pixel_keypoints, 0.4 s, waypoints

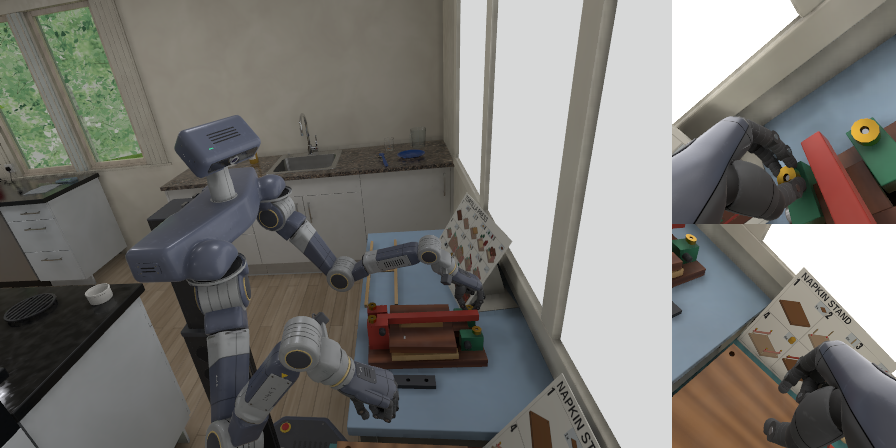R 80 361 723, 13 89 43, 99 -13 -2, 18, tips 15 24 125, 16 69 125, 7 44 74, -10 40 66, -22 39 59. L 410 257 1167, 12 89 44, -99 8 10, 11, tips 25 -38 123, 25 -63 125, 4 -64 126, -11 -43 56, -22 -42 51. Base. Camera 887, -13 -89 -43

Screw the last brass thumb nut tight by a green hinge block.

R533709499531778499547776499t500499500i500500500m500500500r500500500l500500500 L630563490623612491637611489t497509501i499494500m500495500r500501502l500501502 B500500500
